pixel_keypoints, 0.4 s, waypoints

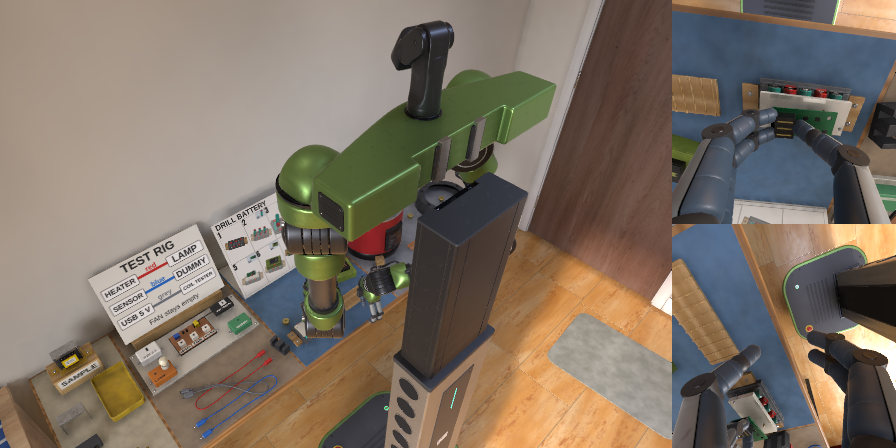R 112 295 1656, 1 74 67, 45 60 -67, 51, tips 0 -35 146, 12 33 147, -12 34 147. L -62 294 1665, 4 73 68, -74 48 -47, 16, tips 0 18 145, 12 -16 146, -12 -16 146. Base. Camera 1409, -2 -74 -67

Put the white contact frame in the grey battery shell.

R533593500526615502538641498t500500500i500500500m500500500 L480595505480630507484625502t500480491i500517493m500515494 B500500500
